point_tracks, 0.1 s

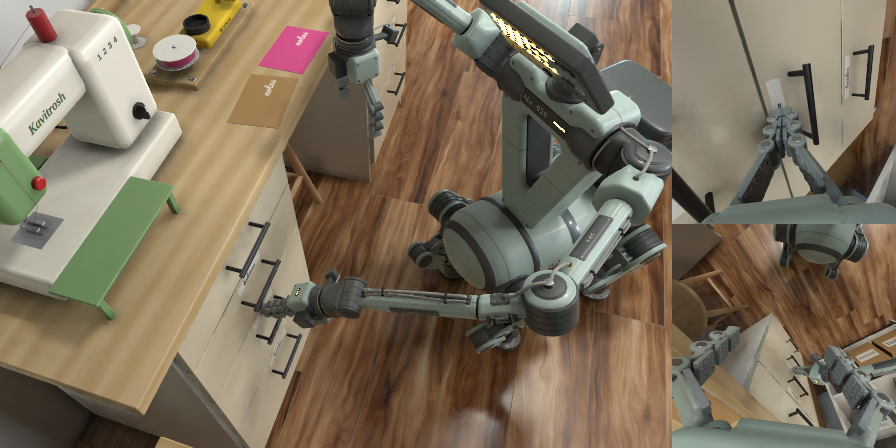R 45 -209 1059, 7 59 80, 44 70 -56, 116. L -142 185 1178, -70 20 69, 64 60 48, 0. Camera 1577, -8 -59 -80
0: (355.3, 63.4, 0.963)
1: (342.2, 94.9, 1.097)
2: (375.2, 136.2, 1.021)
10: (305.8, 303.5, 1.096)
11: (272.2, 311.3, 1.183)
12: (265.7, 306.5, 1.174)

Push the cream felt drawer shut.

0: (355.1, 63.6, 0.963)
1: (342.0, 95.0, 1.097)
2: (375.0, 136.3, 1.021)
10: (303.7, 303.0, 1.097)
11: (270.0, 311.0, 1.184)
12: (263.4, 306.0, 1.174)
